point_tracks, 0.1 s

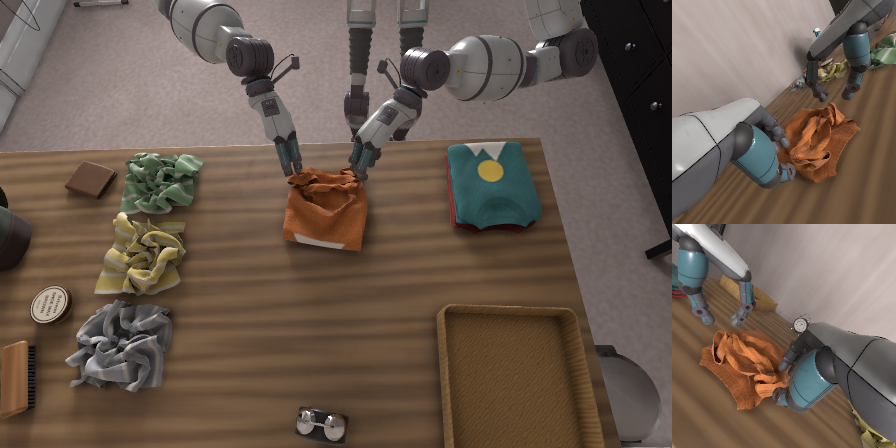R -110 -156 924, 15 67 72, 26 68 -69, 30, tips 22 33 153, 30 84 155, 6 83 155. L 72 -142 909, -15 63 76, 59 -56 58, 30, tips 21 -33 153, 29 -83 154, 6 -83 154. Base. Camera 1641, -6 -41 -91
0: (278.2, 117.9, 0.838)
1: (289.1, 154.7, 0.942)
2: (292.8, 166.1, 0.907)
3: (0.022, 0.033, 0.153)
4: (0.030, 0.084, 0.155)
5: (0.006, 0.083, 0.155)
10: (376.2, 124.0, 0.818)
11: (370.1, 160.2, 0.923)
12: (359.0, 169.8, 0.894)
13: (0.021, -0.033, 0.153)
14: (0.029, -0.083, 0.154)
15: (0.006, -0.083, 0.154)
base: (0.000, 0.000, 0.000)

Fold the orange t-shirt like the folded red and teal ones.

0: (274.2, 113.1, 0.826)
1: (285.7, 150.8, 0.930)
2: (289.3, 162.2, 0.896)
3: (0.021, 0.033, 0.153)
5: (0.006, 0.084, 0.155)
10: (379.4, 120.0, 0.804)
11: (372.9, 157.2, 0.910)
12: (361.7, 166.8, 0.881)
13: (0.021, -0.032, 0.153)
15: (0.006, -0.084, 0.154)
